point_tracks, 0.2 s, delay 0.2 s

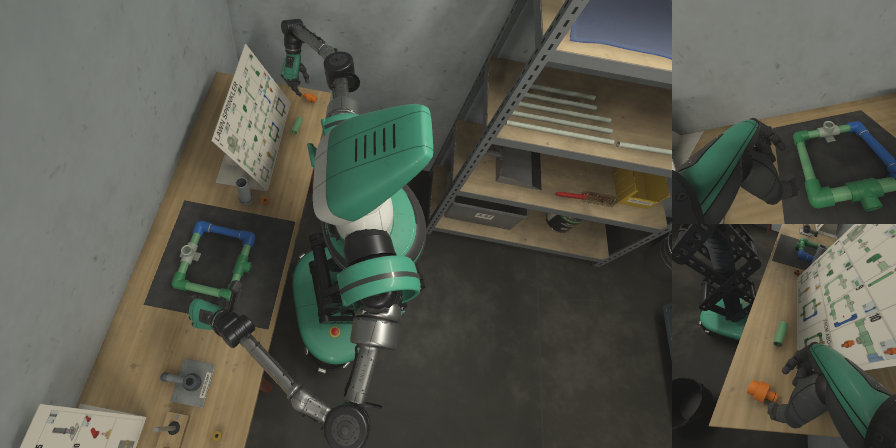R -129 -538 1608, 31 37 88, -44 87 -21, 31, tips 15 15 124, 15 78 126, 7 44 74, -10 40 66, -21 39 59. L -355 210 1153, -11 -10 99, 99 11 12, 30, tips 15 -16 124, 15 -78 125, 7 -43 74, -10 -40 66, -21 -39 59. Base. Camera 1305, 7 -42 -90
0: (289.7, 64.4, 1.502)
1: (305.1, 80.9, 1.613)
2: (299.2, 91.2, 1.602)
3: (0.015, 0.015, 0.124)
4: (0.015, 0.078, 0.126)
5: (0.007, 0.044, 0.074)
6: (-0.010, 0.040, 0.066)
7: (-0.021, 0.039, 0.059)
10: (199.4, 310.7, 1.034)
11: (217.8, 298.4, 1.156)
12: (199.6, 296.8, 1.150)
13: (0.015, -0.016, 0.124)
14: (0.015, -0.078, 0.125)
15: (0.007, -0.043, 0.074)
16: (-0.010, -0.040, 0.066)
17: (-0.021, -0.039, 0.059)
base: (0.000, 0.000, 0.000)

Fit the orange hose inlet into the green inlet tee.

0: (294.0, 72.0, 1.536)
1: (308.8, 87.6, 1.647)
2: (303.1, 97.8, 1.636)
3: (0.015, 0.016, 0.124)
10: (199.4, 310.8, 1.034)
11: (217.8, 298.4, 1.156)
12: (199.6, 296.8, 1.150)
13: (0.015, -0.015, 0.124)
15: (0.007, -0.043, 0.073)
16: (-0.010, -0.040, 0.065)
